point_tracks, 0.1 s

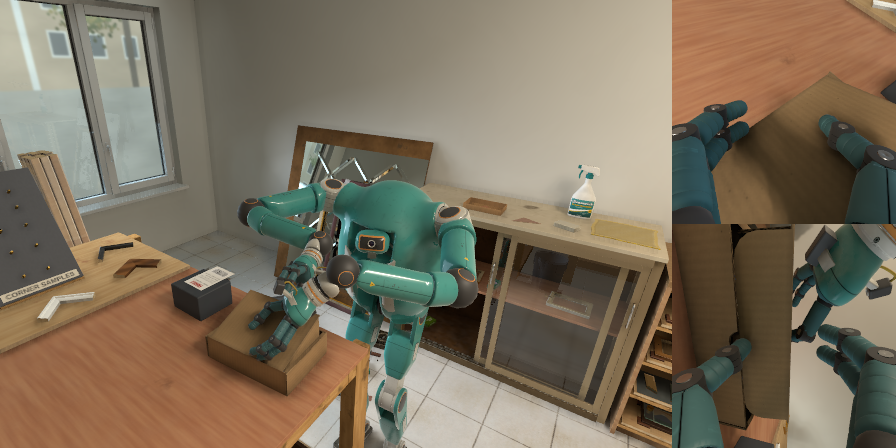R -121 185 942, -33 55 -77, -3 -82 -57, 65, tips 0 -41 146, 12 41 147, -12 41 147. L -170 245 839, -79 61 5, -29 -44 85, 69, tips 0 43 145, 12 -43 146, -12 -43 147. Base. Camera 637, 2 -93 -38
0: (304.2, 267.9, 1.034)
1: (286.8, 311.6, 0.966)
2: (283.0, 286.9, 0.917)
3: (0.000, -0.041, 0.146)
4: (0.012, 0.041, 0.147)
5: (-0.012, 0.041, 0.147)
10: (299.8, 302.9, 0.833)
11: (253.8, 322.7, 0.877)
12: (258.7, 351.4, 0.801)
13: (0.000, 0.043, 0.145)
14: (0.012, -0.043, 0.146)
15: (-0.012, -0.043, 0.147)
base: (0.000, 0.000, 0.000)

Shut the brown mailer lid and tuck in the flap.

0: (305.8, 267.0, 1.036)
1: (288.3, 308.0, 0.962)
2: (285.4, 287.8, 0.924)
3: (0.000, -0.030, 0.144)
10: (299.7, 306.9, 0.841)
11: (254.9, 327.5, 0.886)
12: (259.8, 356.4, 0.805)
13: (0.000, 0.047, 0.146)
